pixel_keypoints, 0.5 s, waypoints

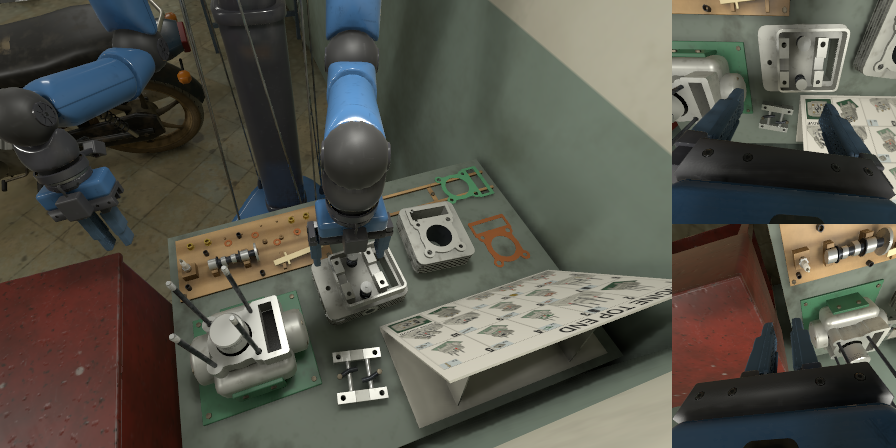R -384 25 600, 16 75 64, 96 -28 9, 21. L 20 46 566, -1 54 84, 99 -12 9, 94. Base. Camera 714, 1 -54 -84

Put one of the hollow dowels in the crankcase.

R321440774339526668360511677 L514477500 B500500500
